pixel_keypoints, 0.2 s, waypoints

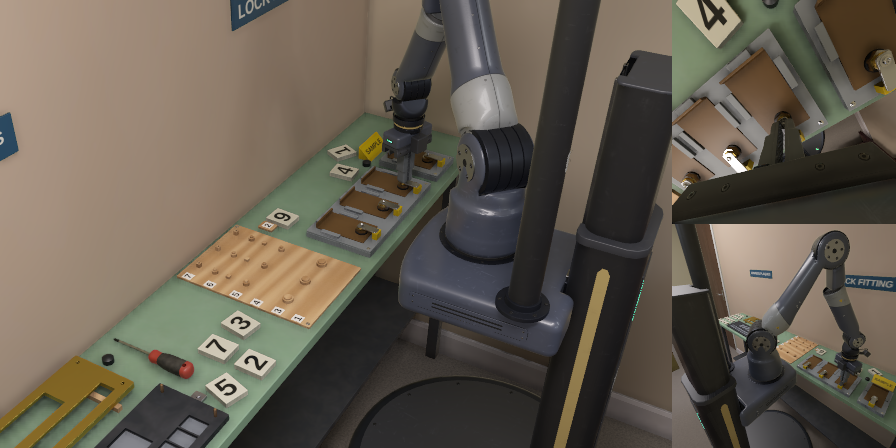R 154 -109 1870, -2 83 56, 73 -37 57, 6. Base. Camera 1008, 2 -82 -57

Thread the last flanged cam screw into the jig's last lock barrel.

R571356500563428503571426497 B500500500
